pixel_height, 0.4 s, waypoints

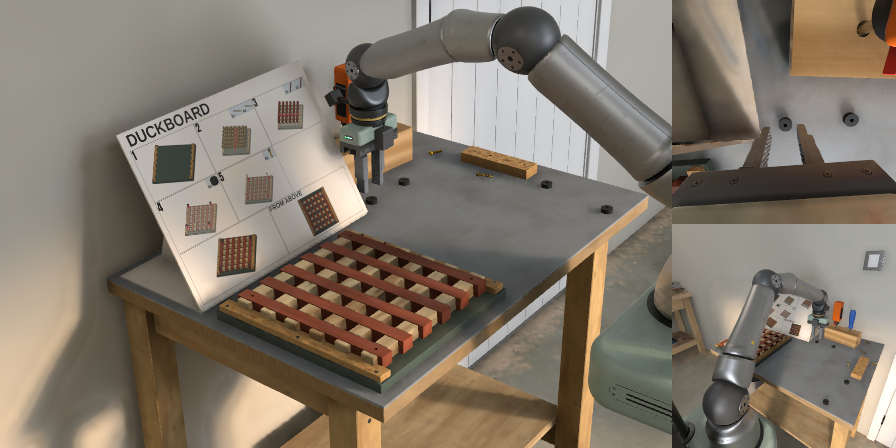R 32 854 1802, 0 100 -1, 64 0 77, 33. Base. Camera 897, -2 46 89, 100 4 0

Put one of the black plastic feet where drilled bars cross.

R370195014
